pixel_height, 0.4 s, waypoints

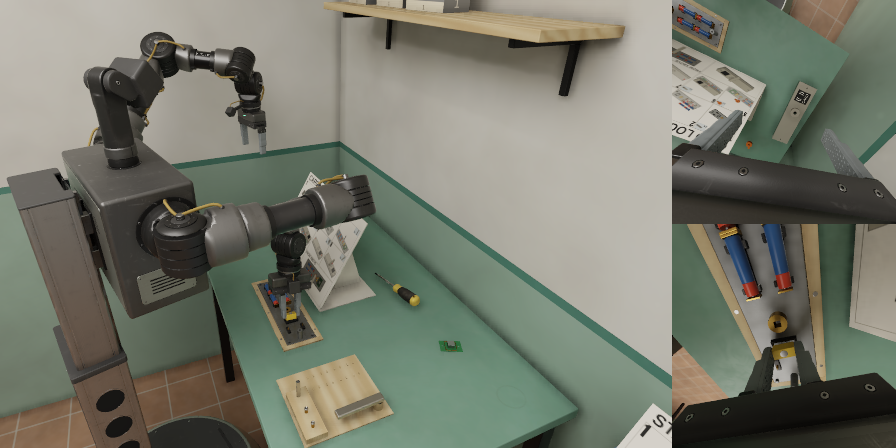R -124 839 1016, 0 98 -19, 91 8 40, 29. L -276 509 1489, 0 100 0, -62 0 79, 110. Base. Camera 874, 0 48 88, 100 -1 0

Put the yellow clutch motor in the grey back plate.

R290311032500500500472 L253145365
